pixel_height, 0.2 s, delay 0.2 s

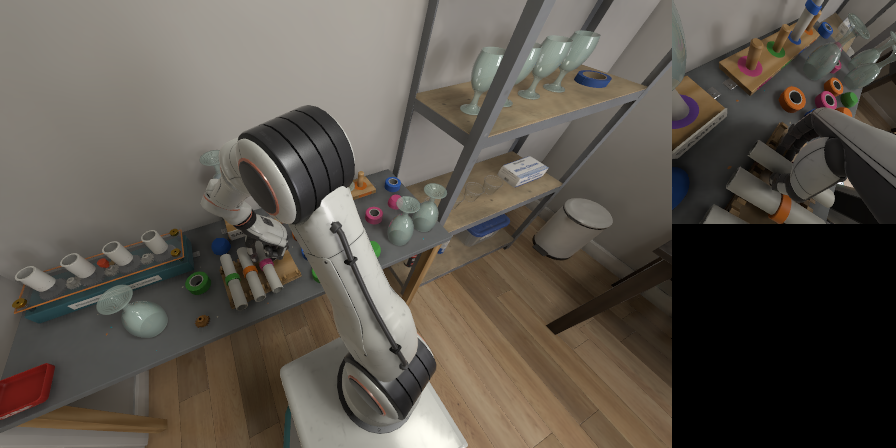R -240 722 472, -27 94 -22, 82 34 46, 30, tips 22 41 177, 33 93 179, 9 93 179, -14 57 94, -31 56 84. Base. Camera 763, 0 76 65, 100 0 0

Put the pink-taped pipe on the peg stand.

R261253051500500500481t505547480i497475491m499479489r500500496l501501496
